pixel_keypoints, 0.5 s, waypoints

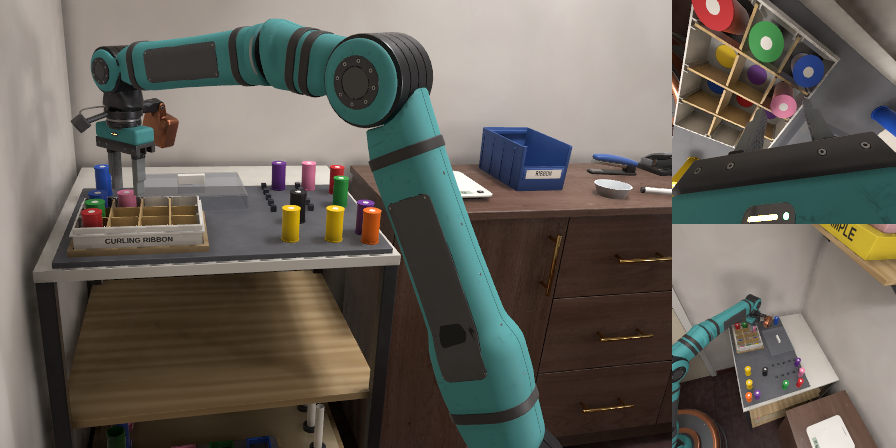R -408 -76 1220, -6 93 35, -85 -23 46, 50. Camera 481, 6 -93 -35

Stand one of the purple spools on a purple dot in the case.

R374316605
